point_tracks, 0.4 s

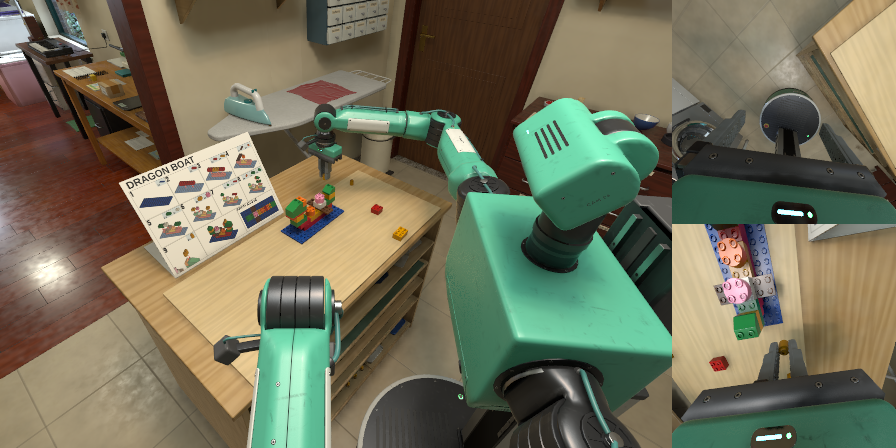R -39 -174 1235, -2 76 65, -78 -42 46, 14. L -49 254 533, -2 76 65, 0 -65 76, 110. Base. Camera 792, 3 -76 -65
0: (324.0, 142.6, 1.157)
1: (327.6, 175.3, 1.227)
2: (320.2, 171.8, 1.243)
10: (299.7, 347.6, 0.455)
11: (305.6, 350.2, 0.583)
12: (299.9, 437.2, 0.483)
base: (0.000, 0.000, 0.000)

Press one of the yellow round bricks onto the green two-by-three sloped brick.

0: (312.0, 145.7, 1.072)
1: (315.0, 179.9, 1.145)
2: (310.4, 177.7, 1.154)
10: (299.7, 347.7, 0.455)
11: (305.6, 350.1, 0.583)
12: (299.9, 437.2, 0.483)
